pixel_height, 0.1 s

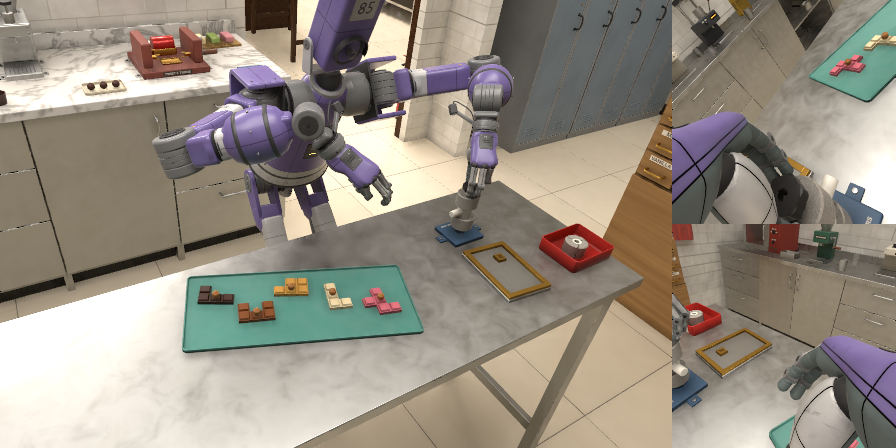R 126 630 1015, 31 88 36, 76 0 -65, 70, tips 15 4 124, 24 89 126, 7 89 125, -10 40 66. L 396 680 1148, 0 100 1, 5 -1 100, 45, tips 15 -16 125, 23 -77 125, 6 -77 125, -10 -41 66. Base. Camera 833, 4 58 81, 100 -8 0

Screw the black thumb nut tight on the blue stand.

R370190202500500500499t500500500i500500500m500500500r500500499 L470185153500450500501t500501500i500500500m500500500r500500500 B500500500
